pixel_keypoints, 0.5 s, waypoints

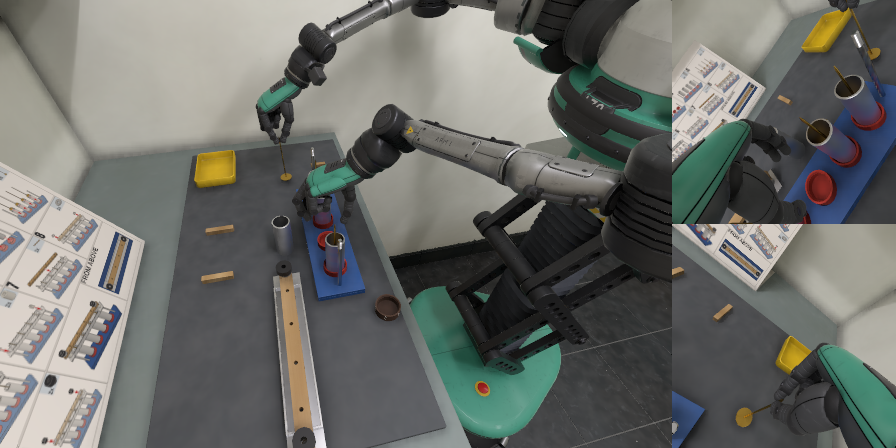R -137 -205 786, 0 71 71, -98 15 -15, 0, tips 15 38 124, 17 53 126, 7 43 72, -10 40 64, -22 39 58. L -19 -18 640, -6 77 64, 98 15 -9, 54, tips 15 -12 125, 24 -82 126, 6 -81 125, -10 -42 63, -22 -40 58. Base. Camera 551, 0 -70 -71

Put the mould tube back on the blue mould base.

R435296500t500502499i500498499m500500500r500500500l500500500 L446388446473473466431471456t500501500i500500499m500500500r500500502l501500501 B500500500
